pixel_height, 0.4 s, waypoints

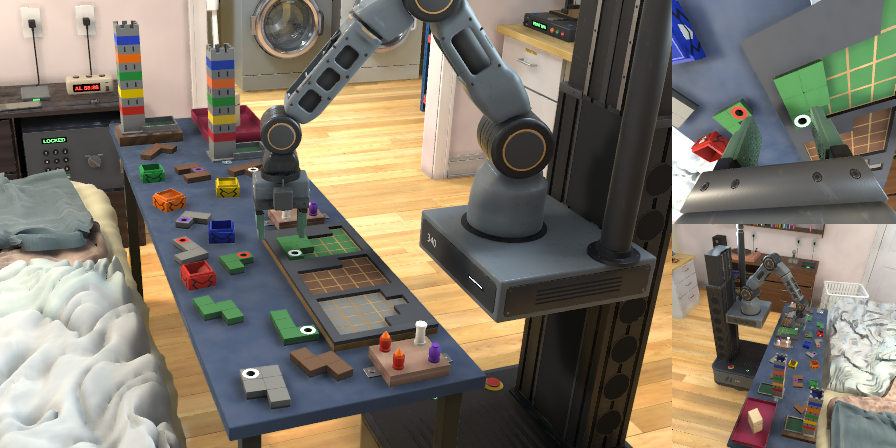R -79 643 1364, 1 100 0, 99 -1 16, 62. Base. Camera 707, 1 42 91, 100 -3 0

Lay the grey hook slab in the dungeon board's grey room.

R215231061500574501481 B500500500
